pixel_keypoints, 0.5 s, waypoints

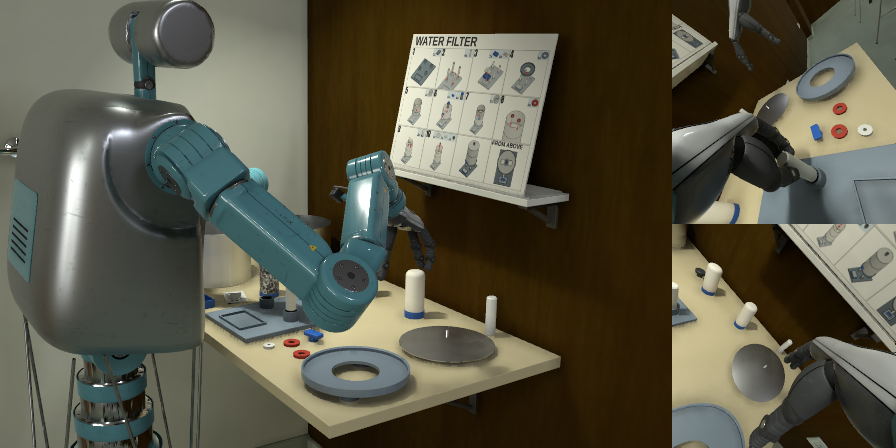R 126 84 1488, -1 97 23, 74 -15 66, 96, tips 15 -12 123, 21 106 124, 4 106 125. L -100 117 1713, 1 97 22, -91 -8 41, 15, tips 15 -33 124, 24 -64 125, 6 -62 126. Base. Camera 618, 1 -97 -23

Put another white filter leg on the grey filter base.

R567472500t500500500 L451514504449594502457595506t500493499i499504499m500504498 B500500500
